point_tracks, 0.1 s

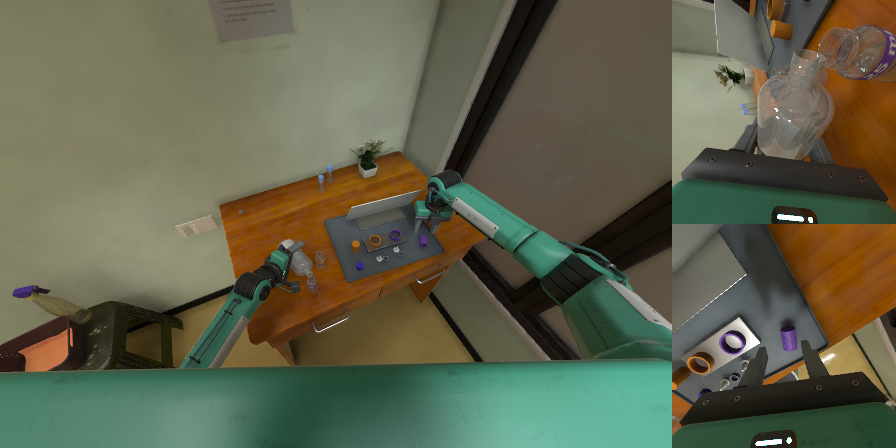R 313 20 873, 0 65 76, 100 5 -5, 49. L -128 95 820, 44 -35 83, -28 82 50, 60. Base. Head -1 52. Camera 776, 0 -62 -79
0: (433.7, 204.9, 0.781)
1: (413.5, 228.2, 0.874)
2: (433.4, 229.2, 0.871)
10: (273.4, 270.0, 0.721)
11: (294.2, 260.6, 0.840)
12: (299.1, 242.3, 0.801)
base: (0.000, 0.000, 0.000)
head: (-0.019, 0.903)

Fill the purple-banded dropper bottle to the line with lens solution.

0: (433.7, 204.8, 0.781)
1: (413.4, 228.1, 0.874)
2: (433.3, 229.2, 0.871)
10: (273.5, 270.5, 0.722)
11: (294.1, 260.1, 0.841)
12: (299.0, 243.2, 0.803)
